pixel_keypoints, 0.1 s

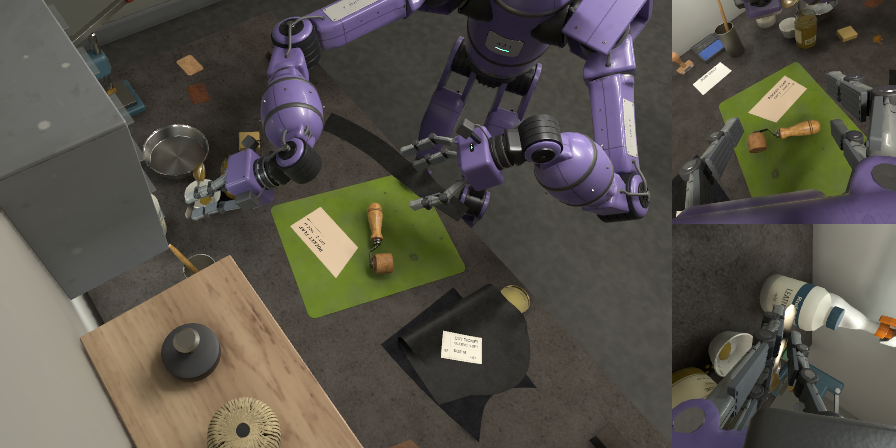R -284 -51 1213, -87 27 42, -50 -46 -73, 11. L 157 -86 1168, -83 27 48, 3 -86 52, 100. Camera 1148, 8 -52 -85

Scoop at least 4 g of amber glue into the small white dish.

R401426488366463495358457503 L634406500
